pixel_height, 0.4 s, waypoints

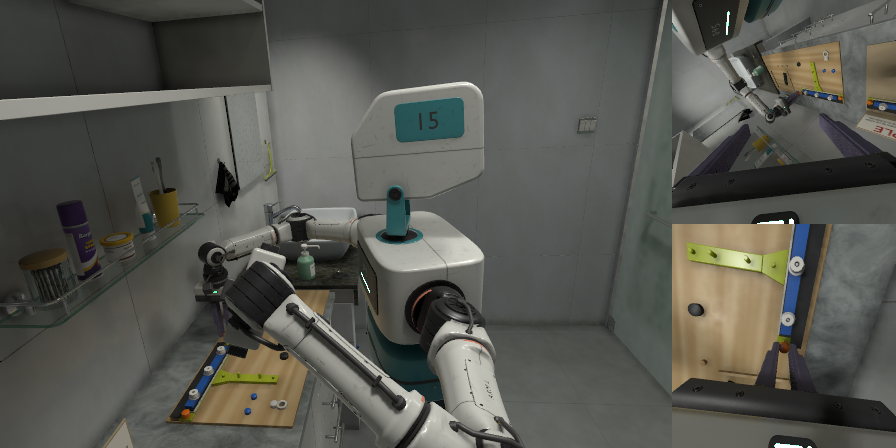R -384 698 1071, 0 100 1, -99 0 12, 18. L -169 342 617, -28 48 83, -32 77 -55, 128. Base. Camera 765, -2 33 94, 100 7 0

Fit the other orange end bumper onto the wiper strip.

R225333057500500500491 L250299423 B500500500
